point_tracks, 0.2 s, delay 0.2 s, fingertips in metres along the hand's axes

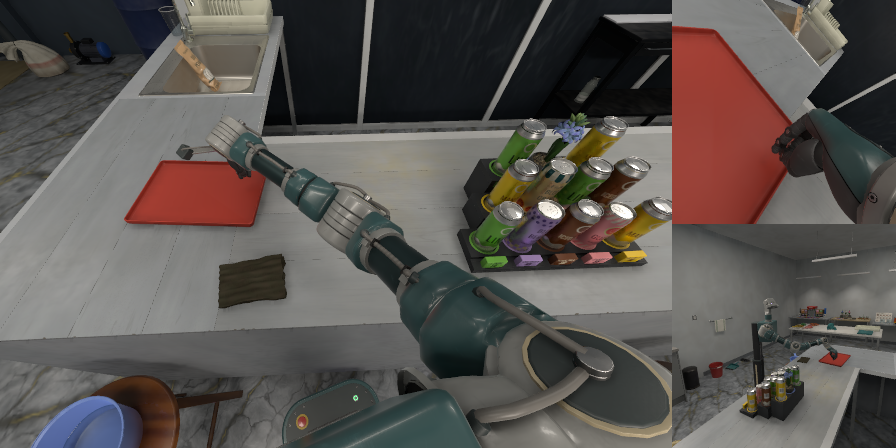R -270 -145 758, 0 58 81, -30 -78 55, 0, tips 14 49 119, 25 46 124, 2 48 124, -10 42 59, -22 41 53. Base. Head -20 54. Camera 591, 0 -58 -81
0: (229.3, 139.2, 0.660)
1: (243.3, 176.1, 0.752)
2: (242.6, 171.5, 0.763)
3 thumb: (0.014, 0.049, 0.119)
4 index: (0.025, 0.046, 0.124)
5 middle: (0.002, 0.048, 0.124)
6 ring: (-0.010, 0.042, 0.059)
7 little: (-0.022, 0.041, 0.053)
base: (0.000, 0.000, 0.000)
head: (-0.348, 0.949)

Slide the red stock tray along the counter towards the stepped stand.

0: (233.7, 148.6, 0.687)
1: (246.7, 183.1, 0.779)
2: (245.9, 178.5, 0.790)
3 thumb: (0.013, 0.043, 0.121)
4 index: (0.024, 0.050, 0.125)
5 middle: (0.004, 0.049, 0.125)
7 little: (-0.021, 0.041, 0.053)
